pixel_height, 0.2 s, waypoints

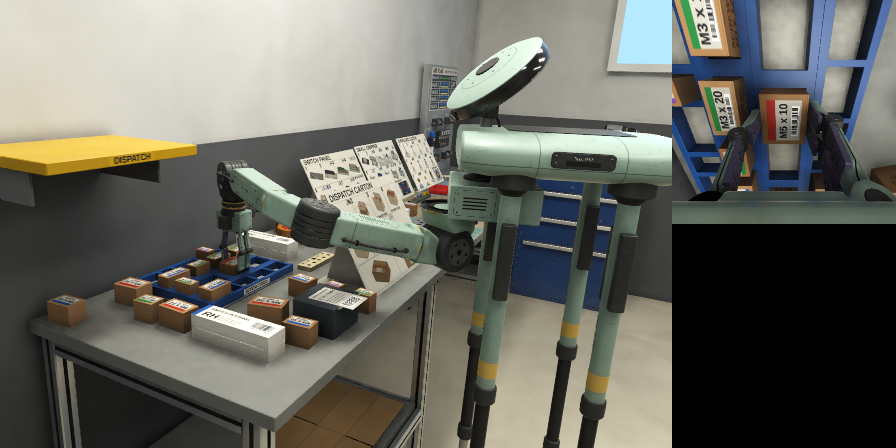R -264 496 1404, 0 100 0, 87 0 -49, 53. Base. Camera 553, 1 26 97, 100 -4 0

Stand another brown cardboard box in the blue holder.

R233260056500500501515 B500500500
